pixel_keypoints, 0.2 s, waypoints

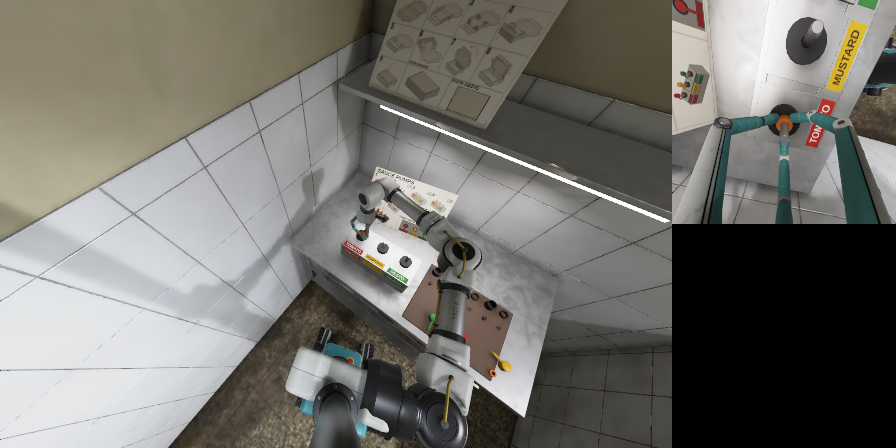R 128 46 1076, 0 53 85, -78 53 -33, 19, tips 0 -14 199, 14 8 199, -15 9 199. Base. Camera 1094, 0 -53 -85

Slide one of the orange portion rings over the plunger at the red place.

R528492499527510497523515501t500499500i501500500m499500500 B500500500
